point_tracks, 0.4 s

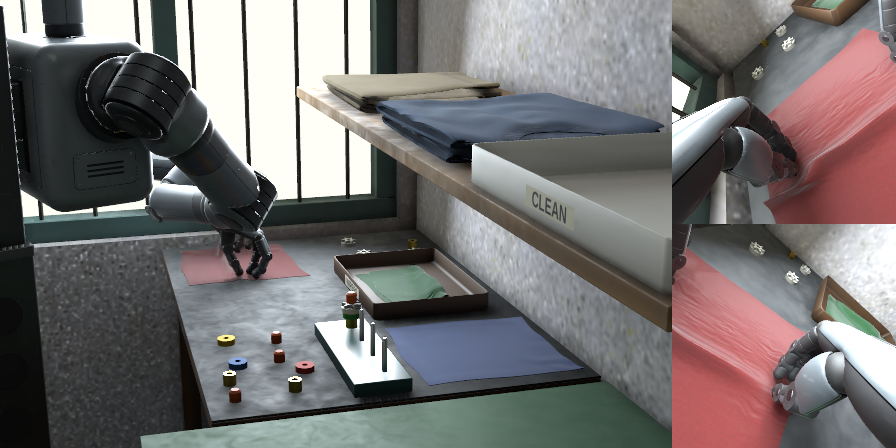R -188 92 2076, 0 97 26, 98 -6 21, 10, tips 17 40 122, 25 62 124, 6 71 124, -15 69 121. L -225 47 2246, 1 97 26, -98 7 -20, 12, tips 17 -39 125, 24 -55 125, 6 -81 124, -14 -59 121. Base. Camera 633, -1 -97 -26
0: (240.3, 211.0, 2.044)
1: (234.6, 269.0, 2.072)
2: (249.3, 267.9, 2.079)
3: (0.017, 0.040, 0.122)
4: (0.025, 0.062, 0.124)
5: (0.006, 0.071, 0.124)
6: (-0.015, 0.069, 0.121)
10: (230.2, 191.0, 2.215)
11: (225.0, 244.9, 2.243)
12: (239.7, 243.9, 2.249)
13: (0.017, -0.039, 0.125)
14: (0.024, -0.055, 0.125)
15: (0.006, -0.081, 0.124)
16: (-0.014, -0.059, 0.121)
base: (0.000, 0.000, 0.000)

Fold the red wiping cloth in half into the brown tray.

0: (240.6, 211.3, 2.045)
1: (236.9, 269.1, 2.074)
2: (247.6, 268.3, 2.079)
3: (0.017, 0.041, 0.123)
4: (0.025, 0.055, 0.125)
5: (0.006, 0.064, 0.125)
6: (-0.014, 0.060, 0.121)
10: (230.2, 192.9, 2.217)
11: (227.8, 246.6, 2.245)
12: (236.9, 245.9, 2.249)
13: (0.020, -0.065, 0.113)
14: (0.022, -0.039, 0.119)
15: (0.006, -0.073, 0.123)
16: (-0.013, -0.060, 0.121)
